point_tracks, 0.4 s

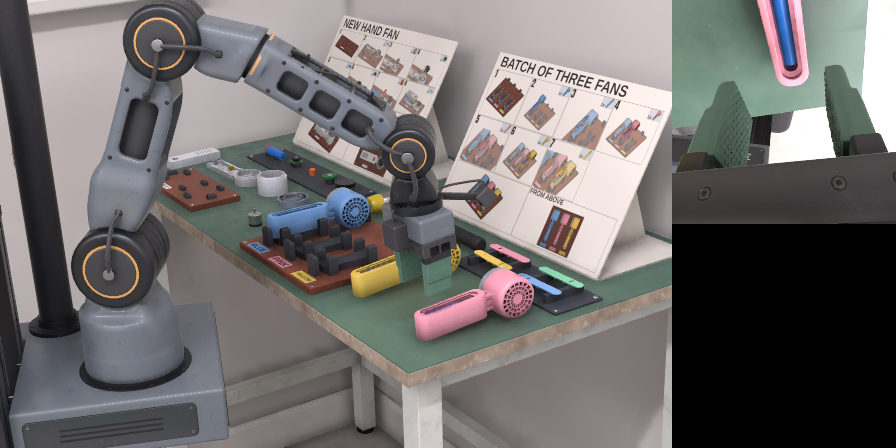R 120 72 1518, 13 92 38, 49 27 -83, 52. Base. Camera 688, -6 -94 -35
0: (414.2, 194.3, 1.472)
1: (409.1, 268.1, 1.548)
2: (438.8, 284.7, 1.488)
base: (0.000, 0.000, 0.000)

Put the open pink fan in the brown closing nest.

0: (415.8, 195.2, 1.468)
1: (410.7, 269.2, 1.544)
2: (440.5, 285.8, 1.484)
